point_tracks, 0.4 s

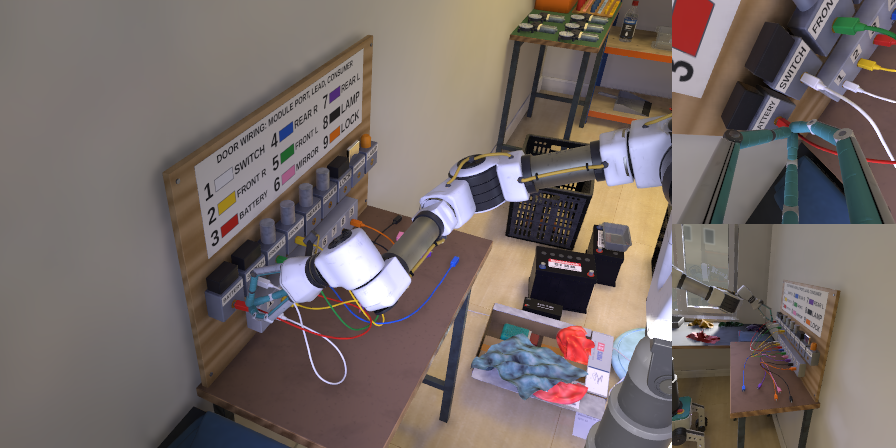R -168 150 1185, -67 33 67, 58 79 19, 9, tips 0 5 198, 10 9 201, 1 14 200. Base. Camera 1025, 0 -82 -58
0: (286.5, 284.1, 1.105)
1: (243.7, 294.8, 1.183)
2: (252.8, 306.3, 1.188)
3: (0.000, 0.005, 0.198)
4: (0.010, 0.009, 0.201)
5: (0.001, 0.014, 0.200)
base: (0.000, 0.000, 0.000)

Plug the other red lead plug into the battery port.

0: (281.0, 282.1, 1.111)
1: (238.8, 293.0, 1.188)
2: (246.3, 302.7, 1.193)
3: (0.000, 0.009, 0.196)
4: (-0.006, -0.003, 0.195)
5: (0.008, -0.005, 0.195)
